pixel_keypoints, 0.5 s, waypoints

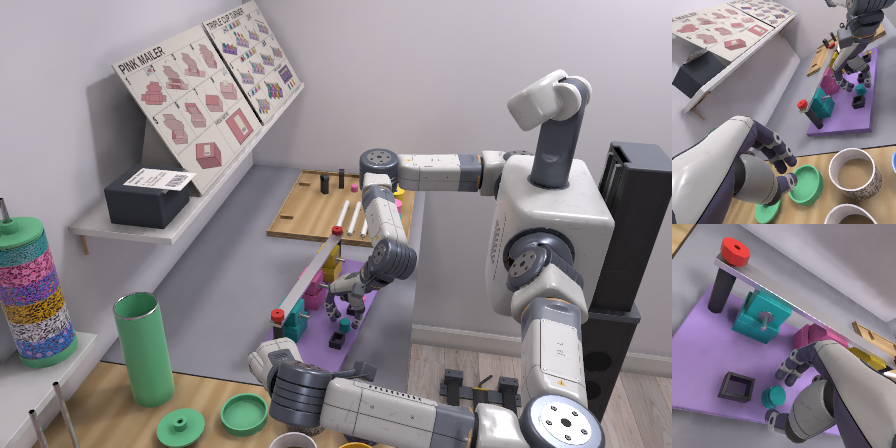R 21 215 1248, -1 87 50, -81 -30 50, 37, tips 16 21 124, 24 73 126, 6 73 125, -10 40 66, -21 39 60. L -88 264 917, -13 65 75, 31 74 -60, 5, tips 15 -37 124, 24 -57 125, 6 -56 126, -10 -40 66, -22 -39 60. Base. Camera 861, 1 -87 -50

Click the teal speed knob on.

R509579504518650505499638502t499502500i500497500m500497500r500500500l500500500 L451683500t500500500i500500500m500500500r500500500l500500500 B500500500
